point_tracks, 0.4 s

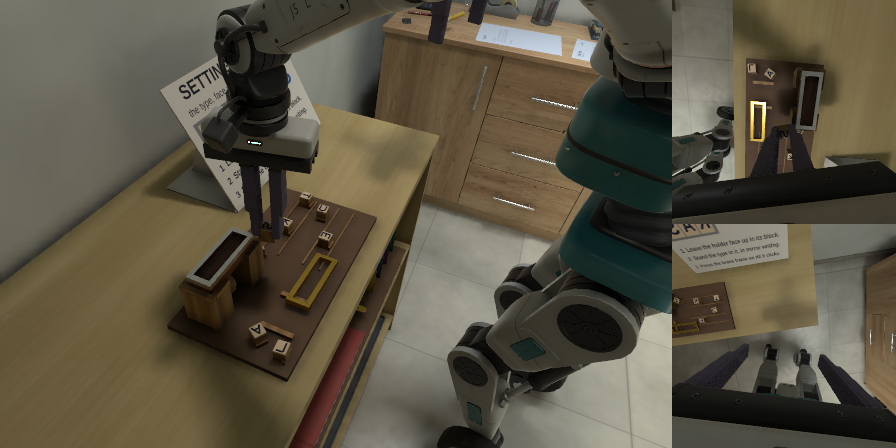R 206 -337 746, -5 73 68, 64 -49 59, 128. L -96 3 617, -6 73 68, -98 -16 9, 18. Base. Camera 545, 5 -73 -68
0: (475.6, -58.8, 0.665)
1: (434.1, 34.5, 0.703)
2: (476.3, 14.4, 0.790)
10: (261.7, 153.4, 0.536)
11: (253.5, 223.0, 0.619)
12: (279.8, 227.4, 0.615)
base: (0.000, 0.000, 0.000)

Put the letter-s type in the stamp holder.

0: (475.3, -58.7, 0.665)
1: (433.8, 34.7, 0.703)
2: (476.0, 14.5, 0.789)
10: (191.1, 174.7, 0.481)
11: (196.4, 246.9, 0.566)
12: (218.0, 254.5, 0.559)
